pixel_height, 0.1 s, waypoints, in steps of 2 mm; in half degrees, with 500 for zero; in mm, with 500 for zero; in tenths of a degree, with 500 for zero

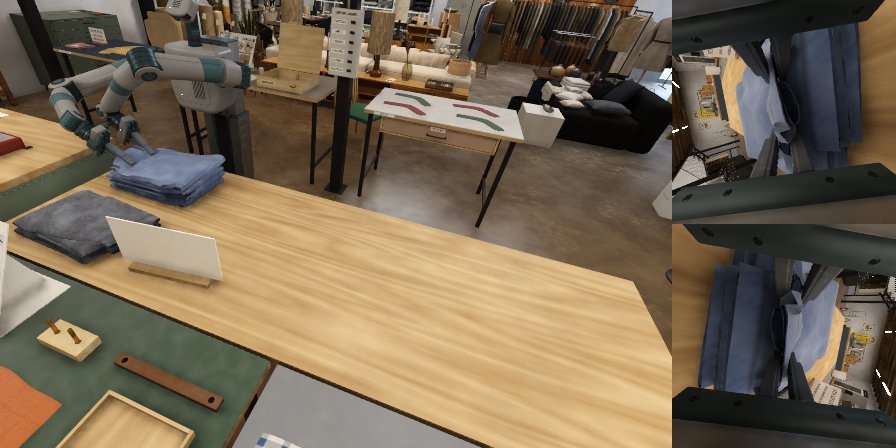R -803 689 1222, 80 56 -21, 52 -83 -20, 12. L -764 689 1319, 73 55 -41, -51 83 21, 18. Base. Camera 1617, 5 61 79, 100 -8 0

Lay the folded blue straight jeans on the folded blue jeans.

R129162467500501501494 L149152467500501502493 B500500500
